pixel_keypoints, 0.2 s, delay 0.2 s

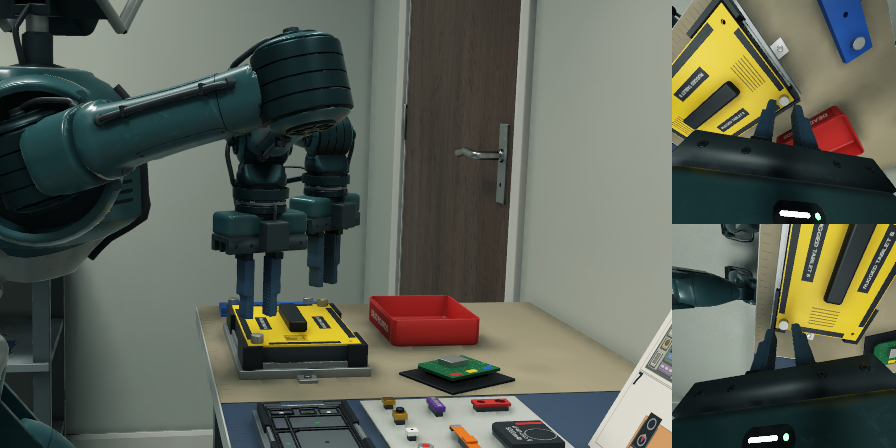R -98 104 1258, -4 99 13, 83 -5 56, 23. L -19 77 1473, -3 99 15, 62 -10 78, 22. Base. Camera 371, 3 -99 -14

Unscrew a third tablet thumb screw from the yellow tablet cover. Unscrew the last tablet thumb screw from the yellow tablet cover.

R424505500 L489475502495592502477598502 B500500500
